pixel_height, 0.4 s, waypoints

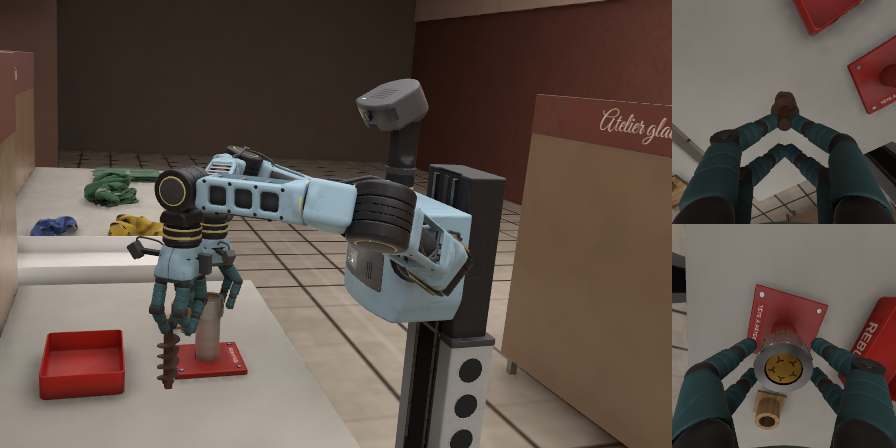R -215 451 1244, 0 100 0, -82 0 -57, 56, tips 19 -36 131, 19 36 131, -19 36 131, -19 -36 131. L -218 404 999, 0 100 0, 26 0 97, 8, tips 18 12 131, 19 -12 131, -19 -4 130, -19 7 130. Base. Camera 580, 2 22 98, 100 -8 0

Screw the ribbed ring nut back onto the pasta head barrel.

R208300129501398500501t500499499i500500500m500500500r500500500 L179323178500500499492t500487495i503520490m500518490r500483491 B499499500
